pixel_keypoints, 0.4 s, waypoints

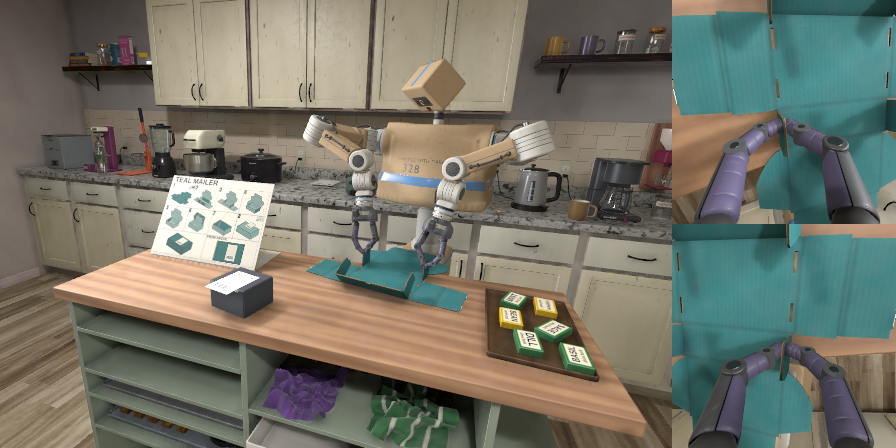R 98 88 1212, 1 100 -2, -88 2 48, 0, tips 0 -6 145, 0 7 145. L 279 122 1113, -30 94 14, -83 -33 46, 0, tips 0 6 145, 0 -7 145. Base. Camera 468, 3 -96 -27

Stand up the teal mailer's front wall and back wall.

R521489476529541487521541492t500527481i500460471 L606510462590562479596565480t500472483i500539471 B500501500
